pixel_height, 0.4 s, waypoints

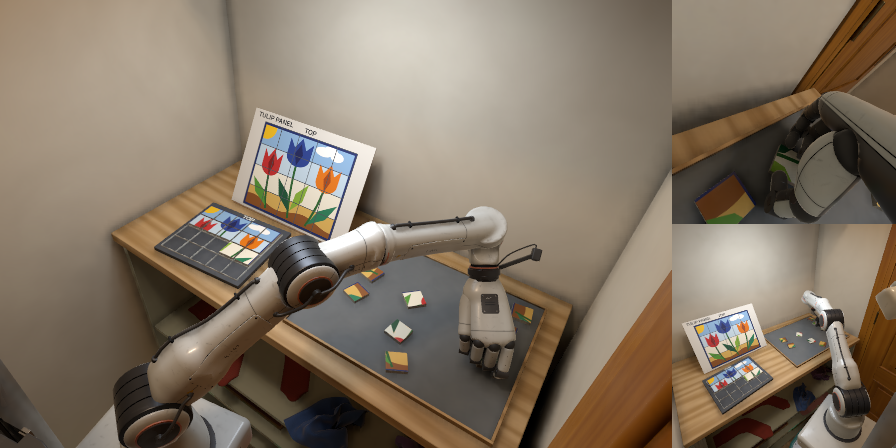R 373 846 595, 13 99 -1, -8 0 -100, 23, tips 24 35 155, 24 97 156, 9 62 103, -14 57 92, -30 56 83. Base. Camera 858, 2 62 78, 100 -4 0

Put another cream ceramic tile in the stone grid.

R489350033500500500485t501506498i501494498m500499493r500500494l501501494 B500500500
